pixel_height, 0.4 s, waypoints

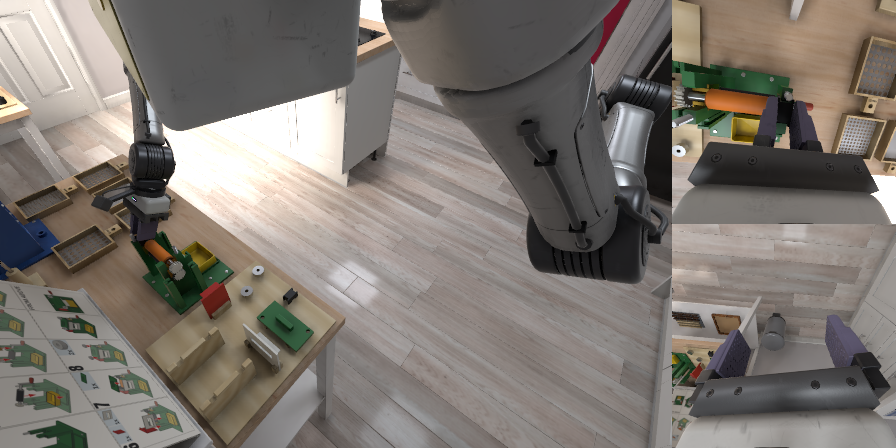R 476 406 518, -2 100 7, 91 4 -41, 94. L -435 579 524, -30 88 -37, -78 0 63, 18. Base. Camera 721, 2 72 69, 100 -3 0

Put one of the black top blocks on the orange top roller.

R567182314 L143232135500500500510 B500500500
